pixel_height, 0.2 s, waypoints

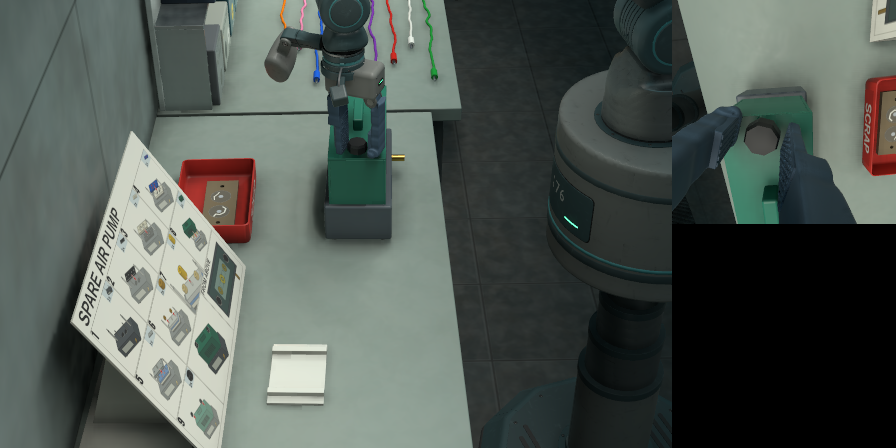R -8 969 1493, 0 100 0, -92 0 39, 41. Camera 1146, -1 60 80, 100 2 0

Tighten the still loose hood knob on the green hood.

R344146178500440500500
